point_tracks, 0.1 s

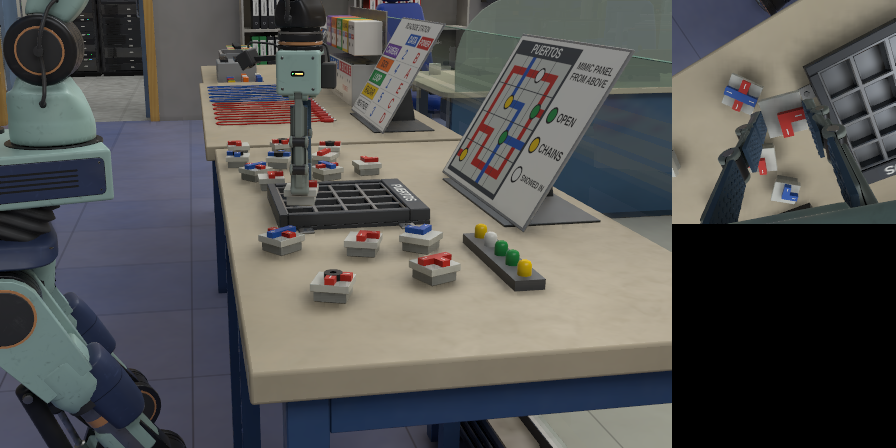R -51 -72 1239, 0 96 27, 5 -27 96, 46. Base. Camera 1217, 0 -96 -27
0: (299.8, 92.0, 1.206)
1: (298.4, 179.2, 1.208)
2: (302.3, 169.4, 1.271)
base: (0.000, 0.000, 0.000)

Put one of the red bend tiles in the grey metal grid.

0: (297.5, 88.7, 1.253)
1: (299.1, 171.8, 1.259)
2: (297.3, 164.3, 1.312)
